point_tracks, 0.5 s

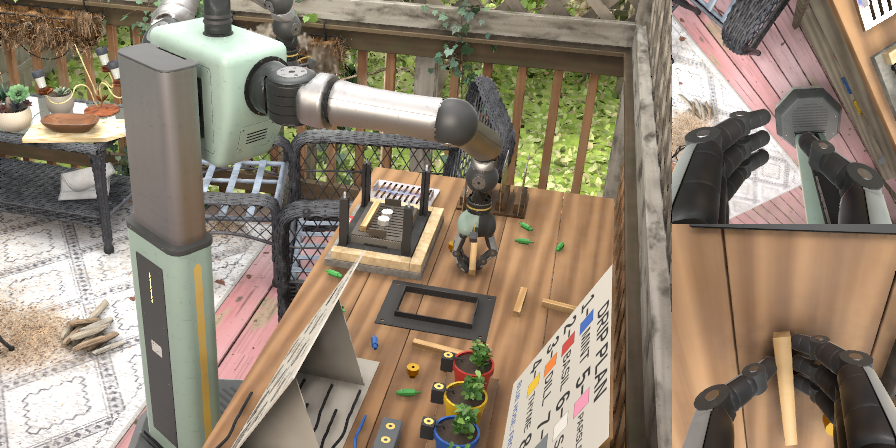R 340 96 2151, -2 88 47, -98 -10 15, 11, tips 0 -15 144, 23 14 146, 0 14 146, -23 14 146. L -135 -319 2416, -2 88 47, 58 39 -72, 28, tips 0 24 145, 23 -22 147, 0 -22 147, -23 -22 147. Base. Camera 1113, 2 -88 -47
0: (476.4, 218.8, 2.096)
1: (478.3, 262.4, 2.149)
2: (465.6, 261.1, 2.154)
3: (0.000, -0.015, 0.144)
4: (0.023, 0.014, 0.146)
5: (0.000, 0.014, 0.146)
6: (-0.023, 0.014, 0.146)
10: (286.1, 66.7, 2.359)
11: (291.0, 110.9, 2.399)
12: (281.8, 105.8, 2.433)
13: (0.000, 0.024, 0.145)
14: (0.023, -0.022, 0.147)
15: (0.000, -0.022, 0.147)
16: (-0.023, -0.022, 0.147)
base: (0.000, 0.000, 0.000)

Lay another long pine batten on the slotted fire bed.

0: (475.5, 187.7, 2.064)
1: (475.1, 232.1, 2.120)
2: (466.9, 231.8, 2.121)
3: (0.000, -0.005, 0.140)
4: (0.023, 0.009, 0.144)
5: (0.000, 0.007, 0.144)
6: (-0.023, 0.009, 0.144)
10: (286.0, 66.7, 2.359)
11: (291.0, 110.9, 2.399)
12: (281.8, 105.8, 2.433)
